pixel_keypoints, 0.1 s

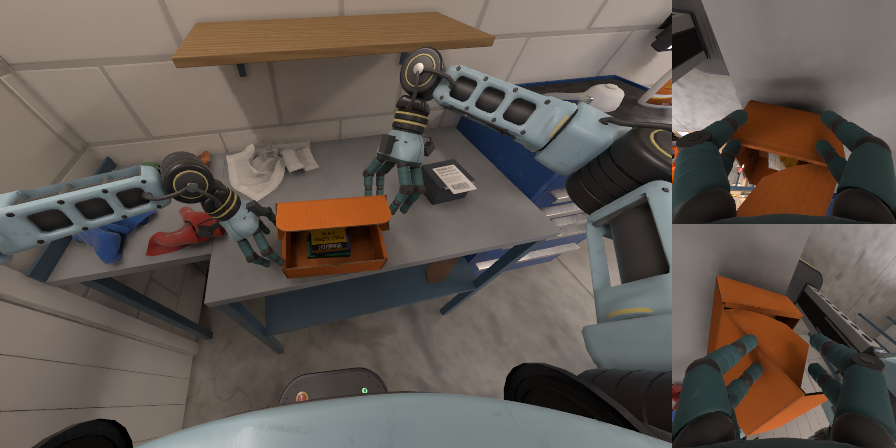R 104 -49 463, -20 89 40, 55 44 -71, 54, tips 18 -35 131, 19 35 131, -19 35 131, -19 -33 131. L -148 43 520, 39 53 75, -19 -75 63, 75, tips 19 46 131, 19 -46 131, -19 -58 130, -19 45 131. Base. Head -6 52. Camera 516, 0 -61 -79

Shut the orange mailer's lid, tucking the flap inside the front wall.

R565374505536455509562476492t500500500i500500500m500499500r500500500 L400487509435503514437556512t500500500i500501500m500520502r500501500 B500500500 E500500
